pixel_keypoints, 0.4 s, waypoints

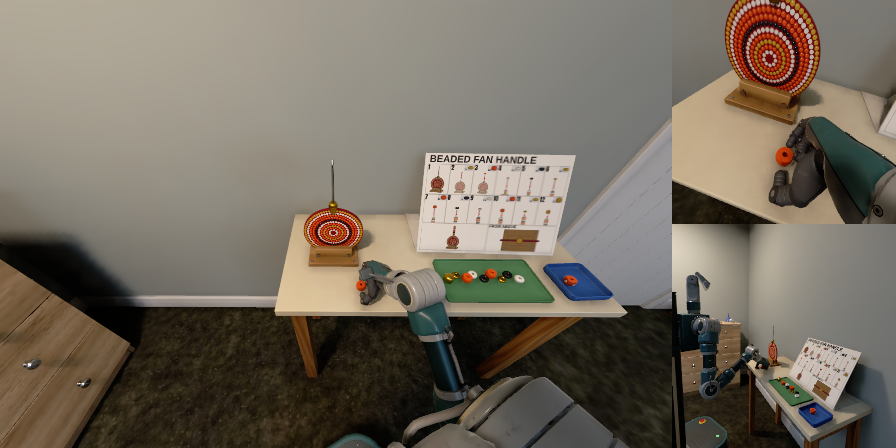R 68 179 634, -42 66 62, 4 -67 74, 23, tips 16 21 106, 16 74 108, 6 44 74, -10 40 66, -21 39 60. Base. Head -25 42. Camera 556, 0 -74 -67

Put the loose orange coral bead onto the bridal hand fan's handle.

R546558501524602507523586497t501504500i501493500m499499500r500500500l500500500 B500500500 E501500
